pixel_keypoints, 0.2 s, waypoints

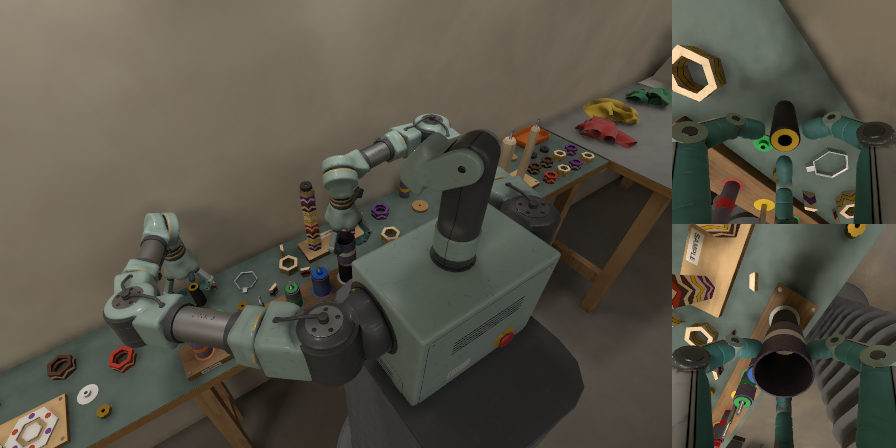R 26 55 1040, 7 72 69, 51 57 -65, 50, tips 0 -33 139, 29 16 136, -28 16 136. L -404 182 1083, 7 72 69, -35 -63 69, 42, tips 0 29 133, 25 -15 132, -25 -14 132. Base. Camera 924, -7 -72 -69

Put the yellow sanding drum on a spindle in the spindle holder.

R507493520504530514514548524t500506498i491495497m508495497 L345559511359589507361609514t500494500i496503500m504502500 B500500500
